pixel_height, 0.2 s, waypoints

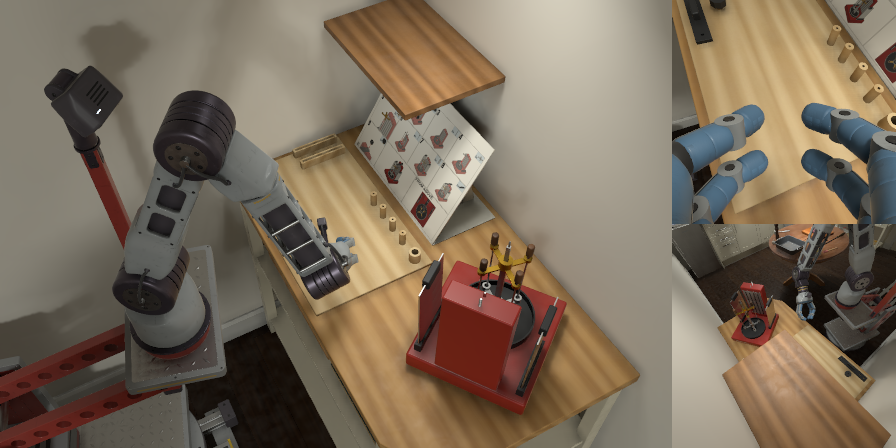R -69 1242 964, 2 68 74, 99 -13 9, 25, tips 18 -21 147, 18 20 146, -18 20 146, -18 -20 147. Base. Camera 1421, -4 77 64, 100 5 0

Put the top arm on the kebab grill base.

R320236170492493500501t500500500m500500500r500500500
